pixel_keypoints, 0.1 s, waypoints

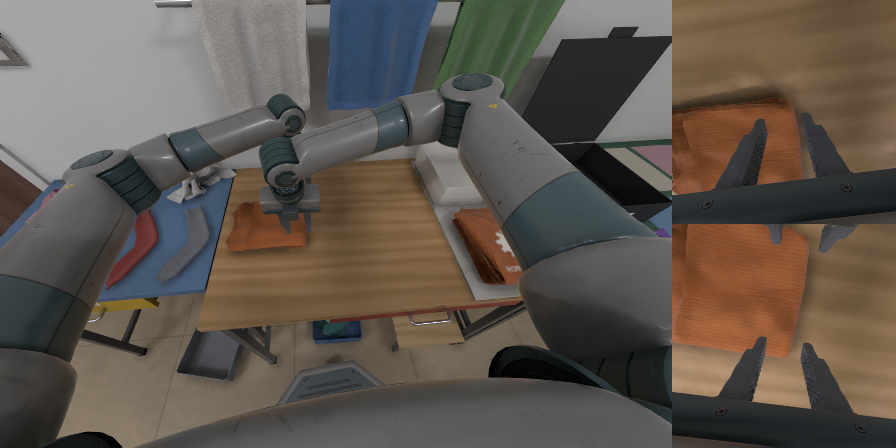R -104 10 657, -2 46 89, 100 -5 5, 45. L -113 -97 741, -1 56 83, 100 -5 4, 45. Base. Camera 605, 0 -61 -79

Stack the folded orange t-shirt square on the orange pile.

R457474515451508513474506513 L459413515474455511454456511 B500500500
